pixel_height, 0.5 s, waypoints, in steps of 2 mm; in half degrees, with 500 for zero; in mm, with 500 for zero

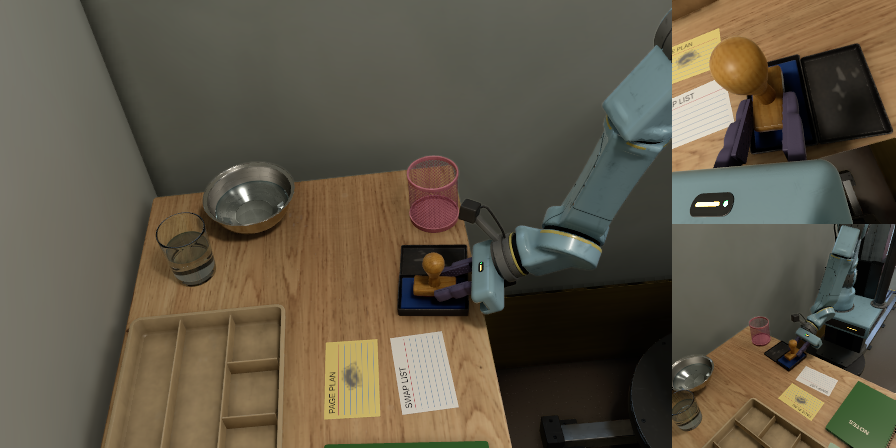R 59 859 737, -88 45 13, 15 0 99, 29. Camera 1659, -9 70 71, 99 12 0

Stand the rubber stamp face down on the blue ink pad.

R444279395499502502471
